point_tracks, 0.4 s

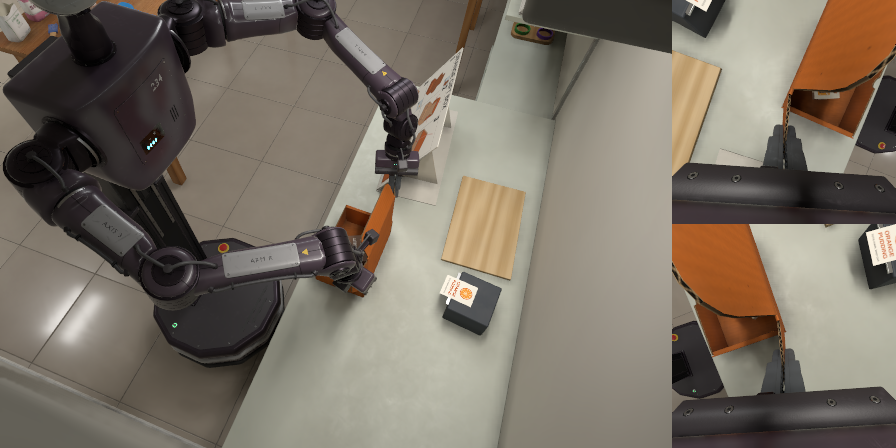R 51 137 1116, 20 30 93, 80 50 -34, 2. L 158 -87 1252, 0 75 66, -100 -5 6, 2. Base. Camera 1996, -1 -52 -86
0: (347.3, 268.7, 1.004)
1: (352.2, 276.6, 1.119)
2: (359.5, 281.5, 1.112)
10: (396.5, 153.7, 1.173)
11: (388.7, 190.9, 1.252)
12: (396.8, 191.3, 1.251)
base: (0.000, 0.000, 0.000)

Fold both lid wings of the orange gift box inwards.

0: (339.5, 261.6, 1.013)
1: (348.6, 271.5, 1.126)
2: (354.7, 278.8, 1.115)
10: (387.9, 154.2, 1.172)
11: (384.0, 192.1, 1.250)
12: (392.7, 190.5, 1.252)
